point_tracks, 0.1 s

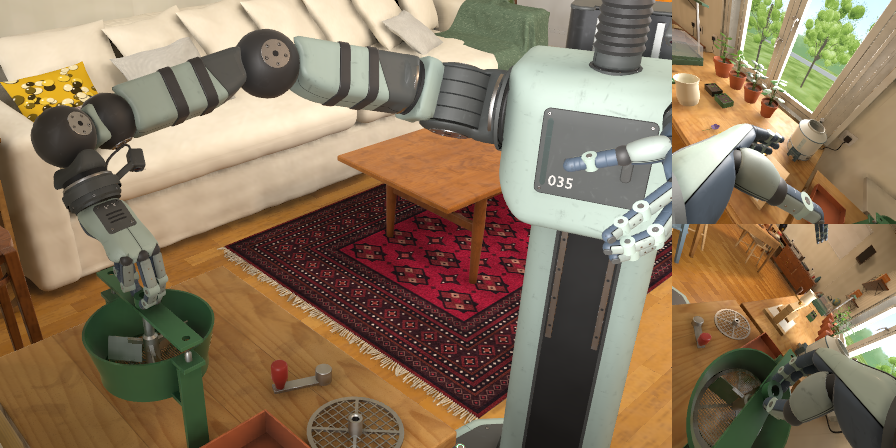R -226 82 849, 3 89 46, 71 30 -63, 17, tips 12 23 104, 19 53 105, 5 51 105, -8 37 47. L 231 -22 647, -92 34 18, -11 -69 71, 81, tips 13 10 103, 18 -89 104, 3 -89 105, -11 -90 102. Base. Camera 668, 0 -88 -47
0: (126.2, 200.2, 0.794)
1: (134.1, 286.8, 0.860)
2: (151.2, 298.2, 0.837)
3: (0.012, 0.023, 0.104)
4: (0.019, 0.053, 0.105)
5: (0.005, 0.051, 0.105)
6: (-0.008, 0.037, 0.047)
10: (729.2, 150.2, 0.625)
11: (572.8, 162.7, 0.683)
12: (614.3, 237.6, 0.611)
13: (0.013, 0.010, 0.103)
14: (0.018, -0.089, 0.104)
15: (0.003, -0.089, 0.105)
16: (-0.011, -0.090, 0.102)
base: (0.000, 0.000, 0.000)

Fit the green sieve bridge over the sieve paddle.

0: (126.8, 204.7, 0.796)
1: (137.9, 293.1, 0.857)
2: (148.1, 299.9, 0.844)
3: (0.013, 0.036, 0.101)
4: (0.019, 0.045, 0.103)
5: (0.005, 0.046, 0.103)
10: (729.3, 150.0, 0.625)
11: (573.0, 162.4, 0.683)
12: (614.4, 237.2, 0.611)
